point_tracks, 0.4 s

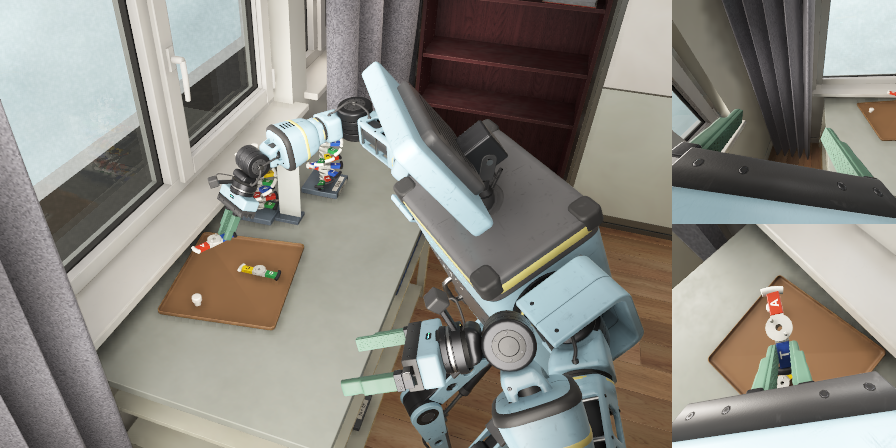R -292 25 1568, -38 88 27, -65 -47 60, 17. L 32 197 837, -94 21 26, 20 -29 94, 110. Base. Camera 1140, 0 -79 -61
0: (240.1, 191.6, 1.535)
1: (228.4, 235.6, 1.557)
2: (220.8, 229.0, 1.579)
10: (441.5, 349.4, 0.805)
11: (364.5, 340.9, 0.898)
12: (349.5, 387.8, 0.776)
base: (0.000, 0.000, 0.000)

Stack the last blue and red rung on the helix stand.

0: (253.1, 179.1, 1.530)
1: (235.7, 218.8, 1.567)
2: (233.6, 214.7, 1.582)
10: (441.5, 349.3, 0.805)
11: (364.6, 340.9, 0.898)
12: (349.6, 387.8, 0.776)
